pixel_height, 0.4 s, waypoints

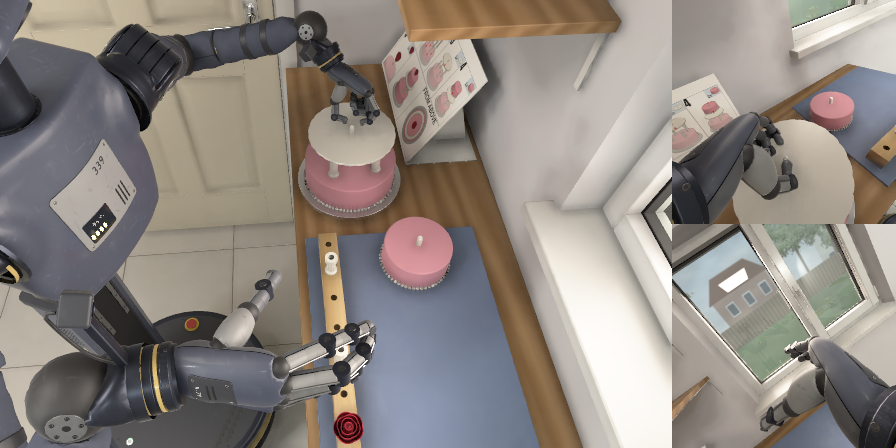R -13 442 212, 63 21 75, 78 -21 -60, 96, tips 15 -12 123, 21 106 124, 4 106 125, -13 107 122, -28 104 102. L 52 788 821, -2 91 -41, -98 6 18, 14, tips 18 -26 106, 18 -67 108, 6 -43 74, -10 -41 66, -22 -39 59. Base. Camera 980, 1 82 57, 100 -2 0

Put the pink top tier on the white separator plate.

R314306539t500500500 L362147206495475499499t500500500i500501500m500500499l500500500
